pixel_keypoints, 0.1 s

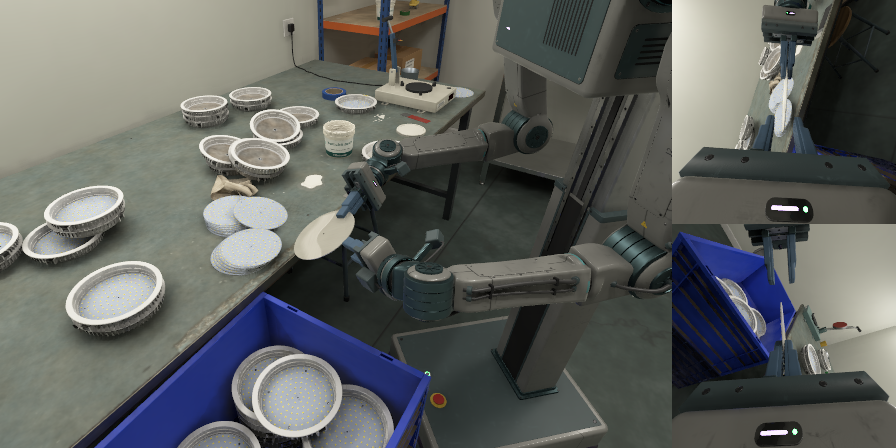R 17 -19 906, -51 69 -51, -47 -72 -51, 2. L 34 50 784, -49 -24 84, 47 74 49, 26. Camera 1412, -1 -81 -59

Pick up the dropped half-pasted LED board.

R532434499508489496504481500 L548564522516546519505520519
